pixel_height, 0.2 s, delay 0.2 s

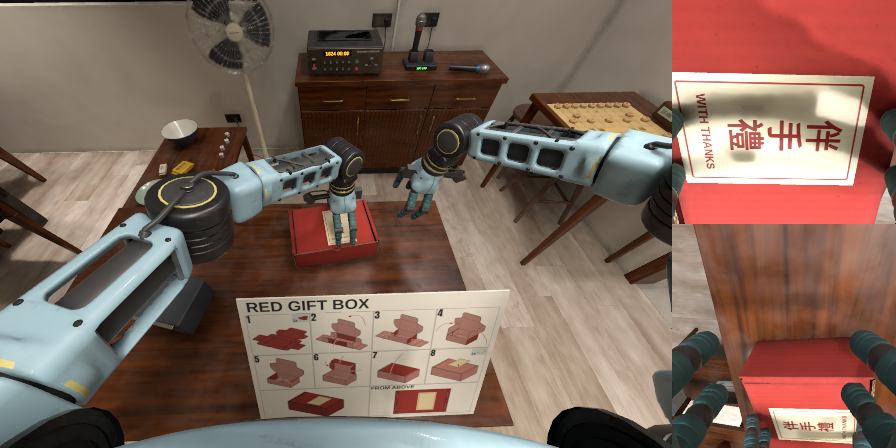R 179 495 453, -21 96 17, 1 18 -98, 75, tips 18 -45 131, 19 46 131, -19 45 131, -19 -45 131. L 12 562 433, -1 100 3, -19 -3 98, 112, tips 18 63 128, 19 -65 128, -19 -70 126, -19 72 125. Base. Head 0 53. Camera 645, 0 80 60, 100 0 0

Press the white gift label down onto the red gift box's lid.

R405198151500500500499t500500500i500500500m500500500r500500500 L340222077500500500461t500476504i500534505m500539507r500459507 B500500500 E500500
